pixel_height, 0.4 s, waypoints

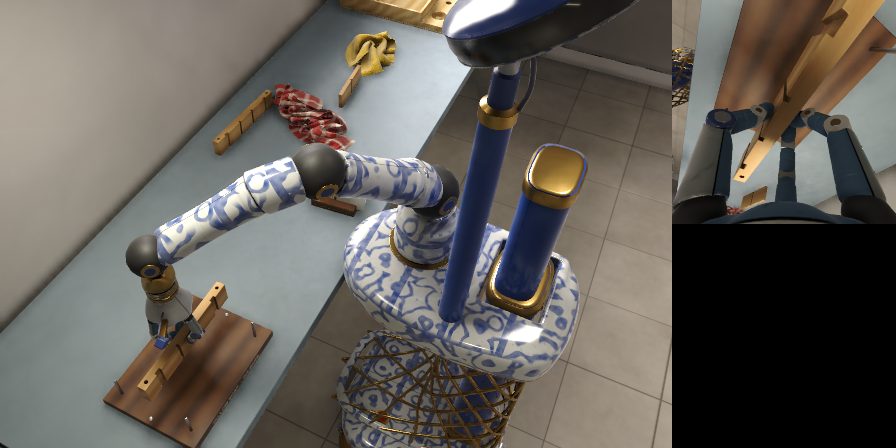R -318 1104 662, 4 100 -1, -89 4 45, 12, tips 0 -20 145, 6 9 141, -5 9 141. Base. Camera 1232, 0 76 65, 100 1 0

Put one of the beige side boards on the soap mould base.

R143321120499501502496t500527485i481483483m519483483 B500500500
